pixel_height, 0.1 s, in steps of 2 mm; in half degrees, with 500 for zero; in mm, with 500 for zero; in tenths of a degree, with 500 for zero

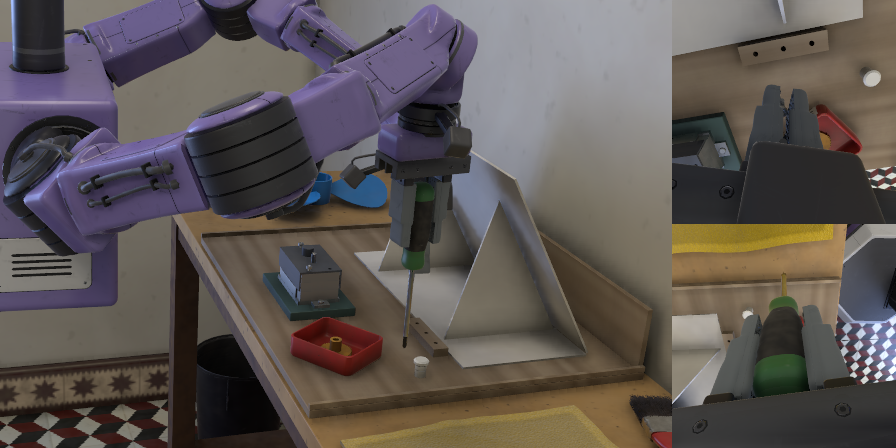R 119 413 1142, 0 100 1, -89 0 -46, 30. L 150 535 1361, 11 99 0, -3 1 -100, 8. Base. Camera 1486, 2 34 94, 100 -7 0

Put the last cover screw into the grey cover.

R415230537500500500470 L384249476500554502498 B500500500
